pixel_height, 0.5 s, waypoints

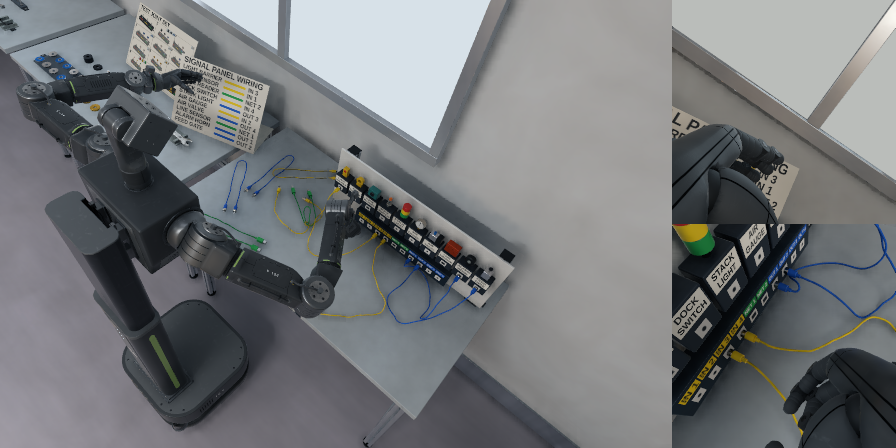R 193 1184 905, -11 70 71, 70 56 -44, 14, tips 15 21 91, 14 58 92, 5 37 63, -8 34 55, -18 32 50. L -380 1004 1340, 96 26 -12, -12 0 -99, 81, tips 13 10 103, 18 -89 104, 3 -90 105, -11 -90 102, -24 -88 86. Base. Camera 1390, 10 79 60, 99 -13 0

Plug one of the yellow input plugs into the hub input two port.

R305185205490475471501t500500500i500500500m500500501r500500499l501500499 L194083385500500500500t500500500 B500500500
